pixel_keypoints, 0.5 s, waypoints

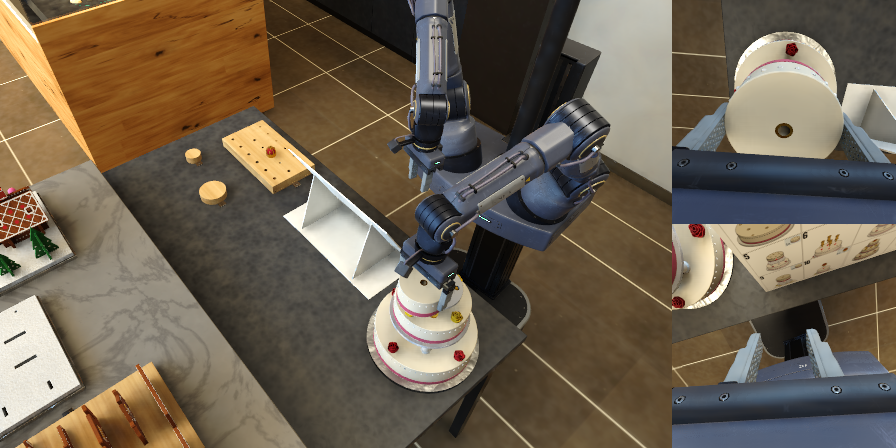R 218 -114 1334, 0 66 75, -46 -67 59, 46. L 188 137 1099, 0 66 75, -63 -59 52, 105. Base. Camera 1235, 0 -66 -75

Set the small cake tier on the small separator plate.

R587381500 L593540500566566498605619502 B450485570
